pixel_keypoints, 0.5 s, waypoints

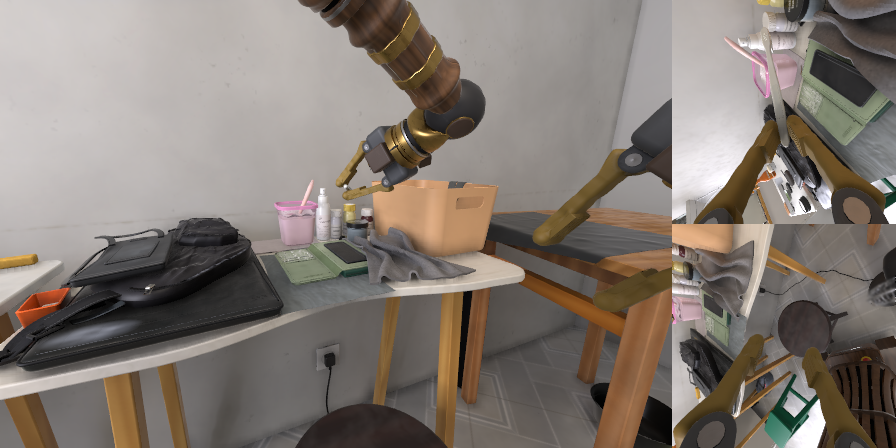R 213 30 233, -22 67 71, 31 74 -60, 50. L 22 -67 495, -63 38 68, 47 88 -6, 9. Camera 204, -1 -98 -22

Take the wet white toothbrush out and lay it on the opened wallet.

R897361500 L553400492521481496511474486
